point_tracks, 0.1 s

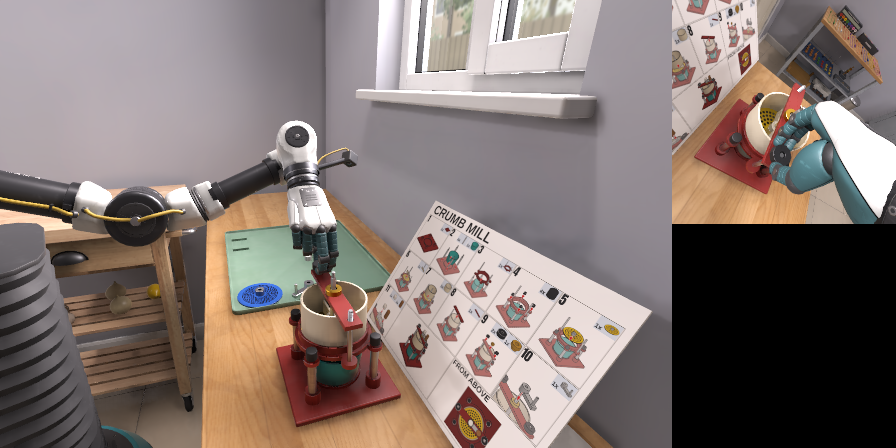R -28 69 651, -1 93 36, 32 34 -88, 19, tips 15 30 124, 24 63 125, 6 65 125, -10 43 56, -22 42 51. Base. Camera 490, 1 -93 -36
0: (319.4, 197.9, 0.608)
1: (316.8, 256.6, 0.668)
2: (323.0, 266.0, 0.633)
3: (0.015, 0.030, 0.124)
4: (0.024, 0.063, 0.125)
5: (0.006, 0.065, 0.125)
6: (-0.010, 0.043, 0.056)
7: (-0.022, 0.042, 0.051)
base: (0.000, 0.000, 0.000)

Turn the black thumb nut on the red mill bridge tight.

0: (319.6, 198.0, 0.608)
1: (318.1, 258.4, 0.661)
2: (322.0, 264.3, 0.640)
3: (0.016, 0.046, 0.119)
4: (0.023, 0.057, 0.123)
5: (0.006, 0.055, 0.121)
6: (-0.011, 0.043, 0.056)
7: (-0.022, 0.041, 0.051)
